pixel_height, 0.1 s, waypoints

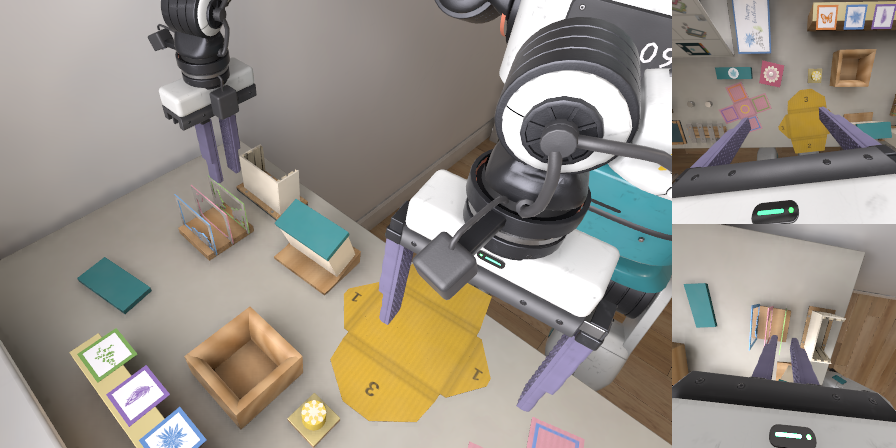R -169 508 593, 0 100 0, 69 0 72, 24. L 120 385 209, 0 100 0, -80 0 59, 128. Base. Camera 638, 2 73 68, 100 -3 0

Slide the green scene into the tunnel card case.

R223173118500501500500 L456347253 B500500500
